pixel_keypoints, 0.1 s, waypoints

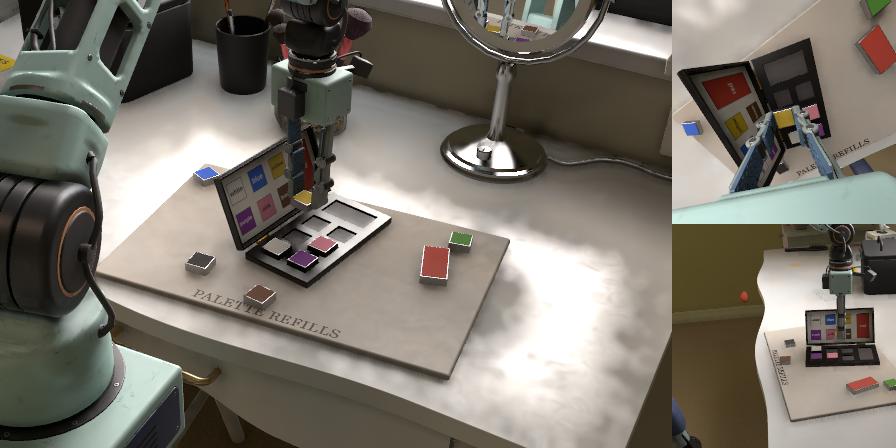R -39 -52 1383, -4 84 54, 77 37 -52, 30. Base. Camera 812, 5 -83 -55

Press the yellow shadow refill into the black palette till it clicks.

R486350521472454518495468524 B500500500
